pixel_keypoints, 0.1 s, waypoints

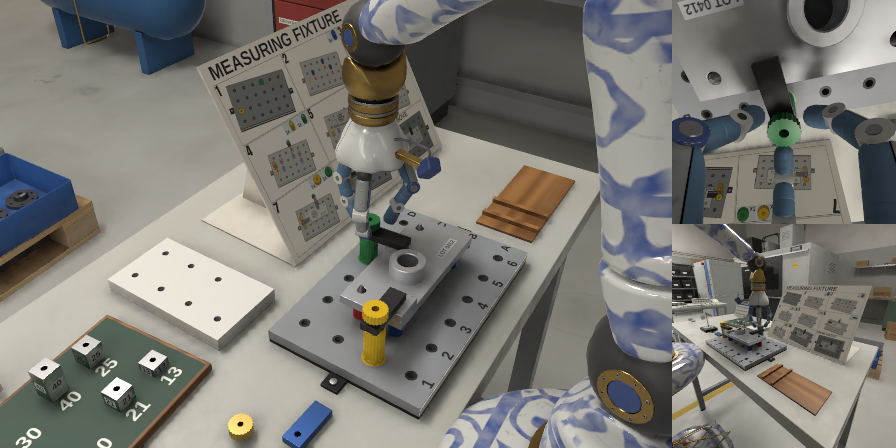R 46 -9 851, 1 81 59, -97 15 -19, 37, tips 0 -26 147, 23 13 147, -23 13 147. Base. Camera 593, -1 -80 -60

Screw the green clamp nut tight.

R534370501547485499517493503t500509500i493497500m507496500 B501501500
